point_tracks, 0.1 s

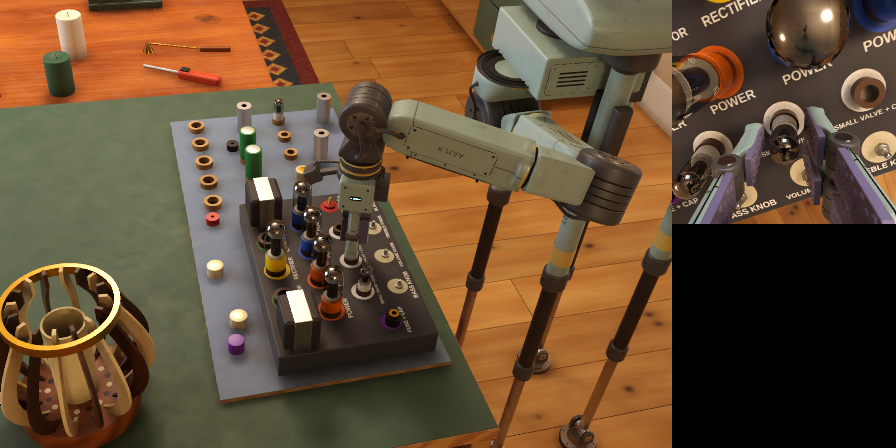R 28 27 1279, -6 76 65, 14 -63 76, 30. Base. Camera 952, 6 -76 -65
0: (357.9, 181.2, 1.201)
1: (350.0, 249.8, 1.260)
2: (353.9, 229.8, 1.298)
base: (0.000, 0.000, 0.000)

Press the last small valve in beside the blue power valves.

0: (358.4, 176.0, 1.195)
1: (350.5, 245.2, 1.254)
2: (354.4, 225.3, 1.291)
